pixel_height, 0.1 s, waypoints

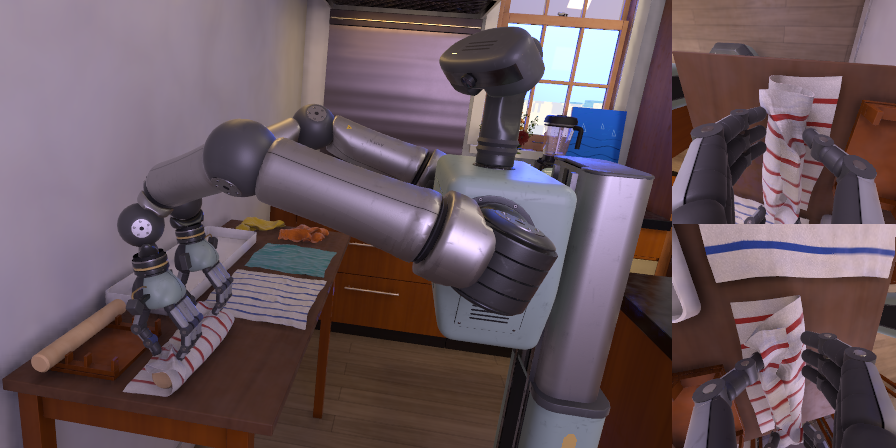R -244 473 971, 23 97 -3, 96 -23 -13, 40, tips 0 -30 145, 23 27 146, 0 28 147, -23 28 147. L -266 479 799, 22 97 -3, -96 22 14, 41, tips 0 31 145, 23 -29 147, 0 -28 146, -23 -28 147. Base. Camera 545, 2 27 96, 100 -8 0

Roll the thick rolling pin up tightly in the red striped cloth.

R203303072500500504501t500499500i500500500m500500500r500500500 L168344068500500504499t500499500i500501500m500499500r500499500 B500500500
